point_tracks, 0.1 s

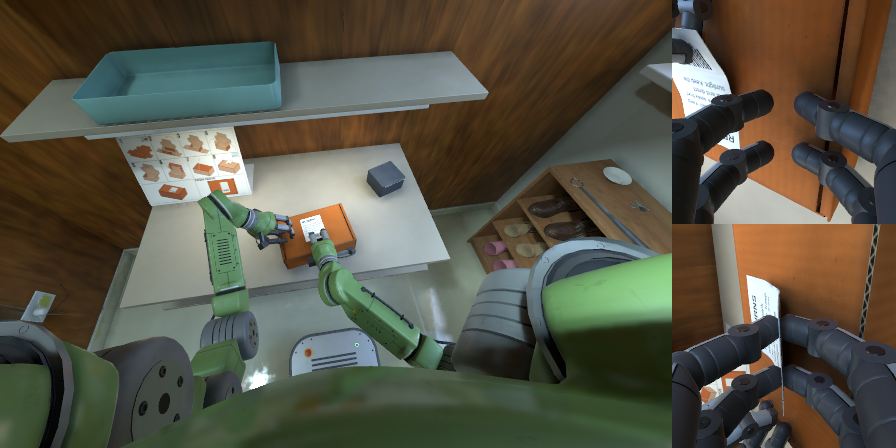R -62 47 758, -26 -42 87, 16 87 47, 0, tips 18 -8 146, 18 4 146, -18 4 147, -18 -7 146. L -171 33 770, 50 29 81, -81 50 32, 12, tips 18 13 146, 18 -14 147, -18 -14 146, -18 13 146. Base. Camera 781, 0 -51 -86
0: (324.6, 256.4, 0.653)
1: (316.1, 234.3, 0.753)
2: (317.2, 239.3, 0.762)
3: (0.018, -0.008, 0.146)
4: (0.018, 0.004, 0.146)
5: (-0.018, 0.004, 0.147)
6: (-0.018, -0.007, 0.146)
10: (258.1, 222.5, 0.673)
11: (281.9, 235.0, 0.775)
12: (288.8, 230.5, 0.765)
13: (0.018, 0.013, 0.146)
14: (0.018, -0.014, 0.147)
15: (-0.018, -0.014, 0.146)
16: (-0.018, 0.013, 0.146)
base: (0.000, 0.000, 0.000)

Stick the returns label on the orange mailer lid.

0: (323.9, 253.7, 0.651)
1: (315.9, 233.7, 0.754)
2: (317.1, 238.8, 0.762)
3: (0.018, -0.006, 0.144)
4: (0.018, 0.001, 0.144)
5: (-0.018, 0.000, 0.145)
6: (-0.018, -0.002, 0.144)
10: (258.2, 223.0, 0.674)
11: (281.6, 235.7, 0.778)
12: (289.3, 230.6, 0.766)
13: (0.018, 0.017, 0.148)
14: (0.018, -0.015, 0.147)
15: (-0.018, -0.014, 0.147)
16: (-0.018, 0.018, 0.148)
